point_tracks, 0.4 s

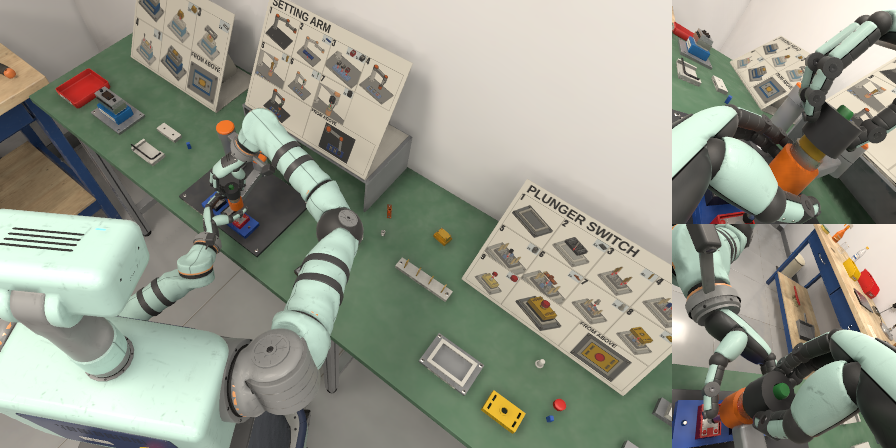R -250 -84 1147, 0 53 85, -98 18 -11, 26, tips 13 18 104, 20 58 106, 6 55 105. L -247 -54 1193, 75 -51 42, 65 64 -41, 46, tips 12 -10 105, 20 -69 105, 5 -68 105. Base. Camera 1089, 0 -53 -85
0: (220.1, 154.9, 1.045)
1: (240.0, 186.1, 1.149)
2: (220.5, 189.4, 1.144)
3: (0.013, 0.018, 0.104)
4: (0.020, 0.058, 0.106)
5: (0.006, 0.055, 0.105)
10: (192.9, 225.7, 1.143)
11: (243.0, 209.5, 1.180)
12: (227.8, 192.9, 1.207)
13: (0.012, -0.010, 0.105)
14: (0.020, -0.069, 0.105)
15: (0.005, -0.068, 0.105)
base: (0.000, 0.000, 0.000)

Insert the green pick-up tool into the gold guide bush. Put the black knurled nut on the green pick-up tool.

0: (220.1, 156.9, 1.051)
1: (236.4, 186.8, 1.157)
2: (224.4, 192.3, 1.148)
3: (0.017, 0.050, 0.092)
4: (0.017, 0.038, 0.099)
5: (0.005, 0.041, 0.099)
10: (192.8, 225.7, 1.143)
11: (241.5, 207.9, 1.182)
12: (229.1, 194.4, 1.204)
13: (0.012, -0.015, 0.105)
14: (0.020, -0.062, 0.106)
15: (0.005, -0.061, 0.105)
